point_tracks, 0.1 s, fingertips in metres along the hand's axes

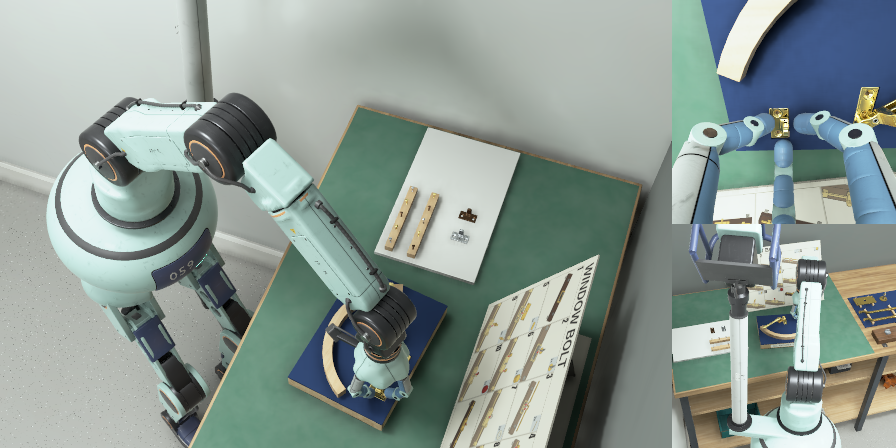R 75 278 1618, 1 55 83, 87 -42 26, 21, tips 0 -18 146, 16 10 146, -16 9 146. Base. Camera 1550, -2 -56 -83
0: (380.8, 354.7, 1.518)
1: (368.7, 390.9, 1.612)
2: (389.1, 380.0, 1.623)
3 thumb: (0.000, -0.018, 0.146)
4 index: (0.016, 0.010, 0.146)
5 middle: (-0.016, 0.009, 0.146)
base: (0.000, 0.000, 0.000)

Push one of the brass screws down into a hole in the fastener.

0: (380.9, 347.8, 1.500)
1: (369.7, 384.3, 1.595)
2: (388.2, 374.3, 1.605)
3 thumb: (0.000, -0.015, 0.146)
4 index: (0.013, 0.008, 0.146)
5 middle: (-0.014, 0.008, 0.146)
